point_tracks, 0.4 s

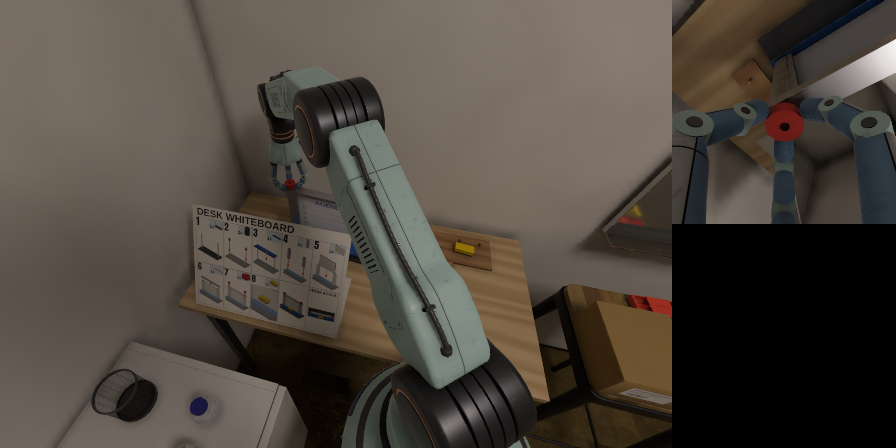R -135 -122 871, 0 67 75, 17 74 -66, 30, tips 0 -23 146, 20 12 147, -19 11 147. Base. Camera 805, 0 -66 -75
0: (283.5, 146.3, 0.782)
1: (288.3, 176.1, 0.887)
2: (289.4, 187.0, 0.855)
3: (0.000, -0.023, 0.146)
4: (0.020, 0.012, 0.147)
5: (-0.019, 0.011, 0.147)
base: (0.000, 0.000, 0.000)

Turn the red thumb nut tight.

0: (283.4, 146.4, 0.782)
1: (289.3, 177.9, 0.882)
2: (288.1, 185.3, 0.860)
3: (0.000, -0.019, 0.146)
4: (0.015, 0.009, 0.145)
5: (-0.013, 0.007, 0.145)
